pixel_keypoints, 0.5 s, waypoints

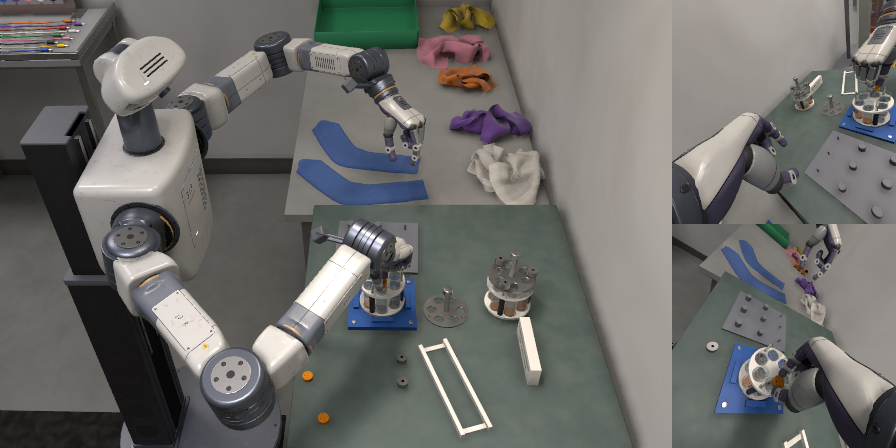R 92 108 1350, 6 74 67, 38 -64 67, 8, tips 15 29 124, 16 60 126, 7 44 69, -10 41 61, -21 40 55. L 152 -149 1535, 2 92 38, -79 -22 57, 23, tips 15 -21 124, 15 -74 126, 7 -43 74, -10 -40 66, -22 -39 60. Camera 1069, -4 -76 -65

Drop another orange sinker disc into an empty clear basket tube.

R544516502544587504547576500t500501500i500499500m500500500r500500500l500500500 L567321500557398501575402499t500500500i500500500m499499500l500500500
